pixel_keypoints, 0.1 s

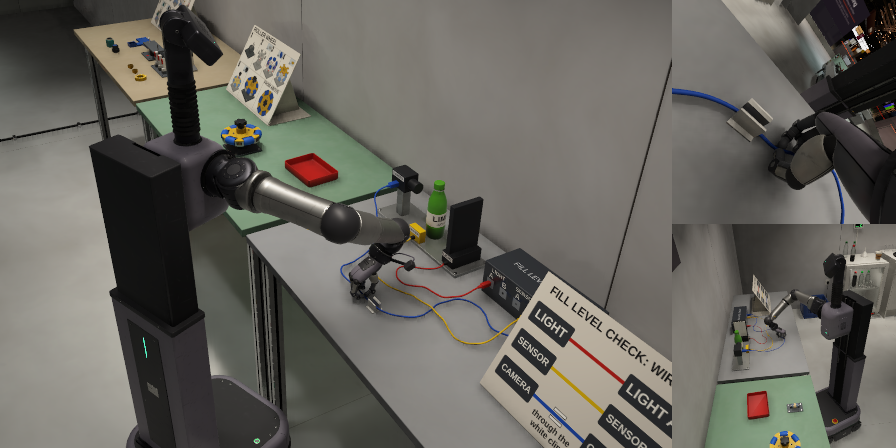R 71 194 1881, 0 84 54, -92 21 -34, 0, tips 15 30 90, 17 43 92, 5 37 55, -9 36 49. Base. Camera 1176, 1 -84 -54

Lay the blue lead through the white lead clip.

R527553500530605501521609499t499495501i498507500m500500504r500499503 B500500500
